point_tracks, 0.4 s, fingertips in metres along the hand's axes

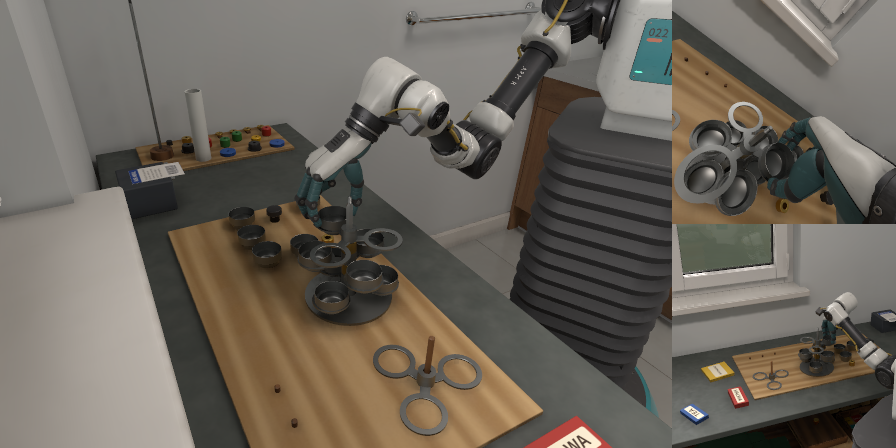R -4 -18 783, 0 85 52, -92 21 -34, 49, tips 15 14 124, 24 79 125, 6 77 125, -11 43 57, -22 41 51. Base. Camera 1320, 0 -85 -52
0: (331.8, 144.4, 0.720)
1: (351.2, 207.9, 0.795)
2: (313.0, 216.3, 0.771)
3 thumb: (0.015, 0.014, 0.124)
4 index: (0.024, 0.079, 0.125)
5 middle: (0.006, 0.077, 0.125)
6 ring: (-0.011, 0.043, 0.057)
7 little: (-0.022, 0.041, 0.051)
base: (0.000, 0.000, 0.000)

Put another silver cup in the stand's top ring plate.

0: (330.2, 135.8, 0.715)
1: (354.3, 199.4, 0.793)
2: (306.6, 209.9, 0.763)
3 thumb: (0.015, 0.006, 0.124)
4 index: (0.024, 0.087, 0.125)
5 middle: (0.006, 0.087, 0.125)
6 ring: (-0.011, 0.042, 0.061)
7 little: (-0.022, 0.040, 0.054)
